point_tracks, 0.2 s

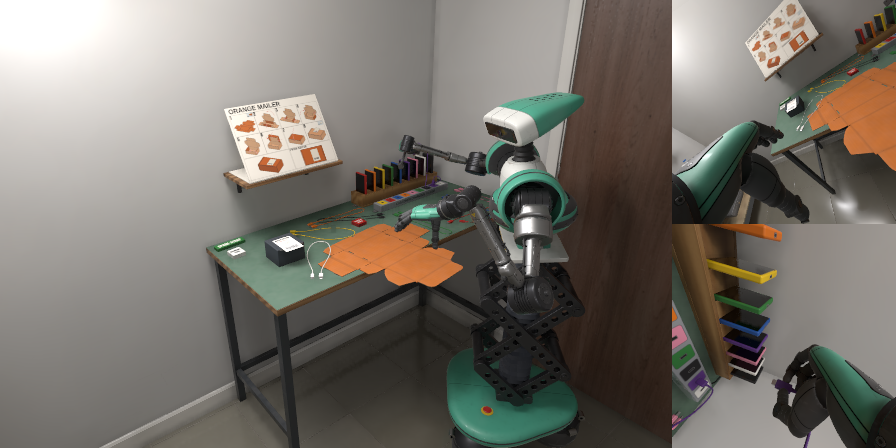R 383 -349 2315, 72 11 68, -63 -31 71, 2, tips 18 35 106, 18 59 107, 7 45 63, -10 43 57, -22 42 51. L 246 35 1428, -17 81 56, 75 47 -46, 96, tips 15 12 123, 21 -106 124, 4 -106 125, -13 -107 122, -28 -104 102. Base. Camera 1763, -4 -91 -42
0: (398.6, 145.2, 2.233)
1: (415.9, 151.2, 2.307)
2: (412.6, 150.3, 2.323)
3: (0.018, 0.035, 0.106)
4: (0.018, 0.059, 0.107)
5: (0.007, 0.045, 0.063)
6: (-0.010, 0.043, 0.057)
7: (-0.022, 0.042, 0.051)
10: (428.7, 201.2, 1.360)
11: (434.1, 244.4, 1.401)
12: (401.7, 225.5, 1.454)
13: (0.015, 0.012, 0.123)
14: (0.021, -0.106, 0.124)
15: (0.004, -0.106, 0.125)
16: (-0.013, -0.107, 0.122)
17: (-0.028, -0.104, 0.102)
base: (0.000, 0.000, 0.000)

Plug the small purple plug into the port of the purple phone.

0: (398.6, 145.2, 2.231)
1: (415.8, 151.1, 2.306)
2: (412.7, 150.3, 2.320)
3: (0.018, 0.038, 0.105)
4: (0.019, 0.055, 0.105)
5: (0.006, 0.045, 0.062)
10: (428.8, 201.6, 1.359)
11: (434.1, 244.8, 1.400)
12: (401.7, 225.8, 1.453)
base: (-0.003, -0.018, -0.044)
